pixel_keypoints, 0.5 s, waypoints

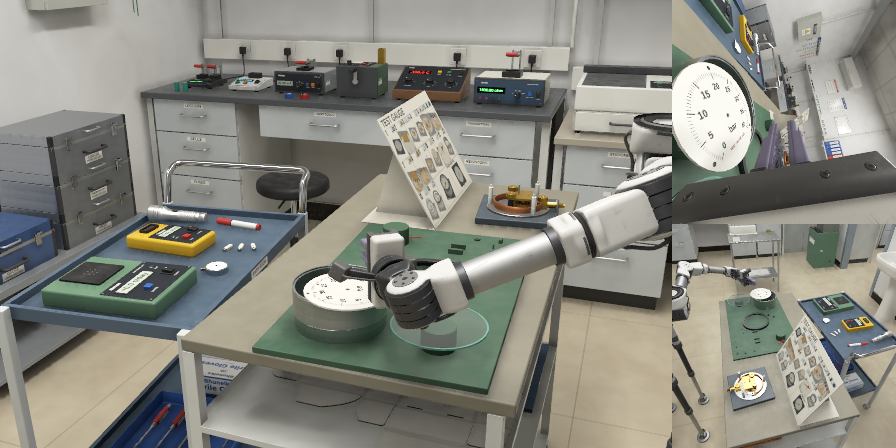R 53 42 1205, -24 -28 93, -3 -96 -29, 12. Base. Camera 632, -2 -94 -35

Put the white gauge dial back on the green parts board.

R573602444536571443536543441 B500500500
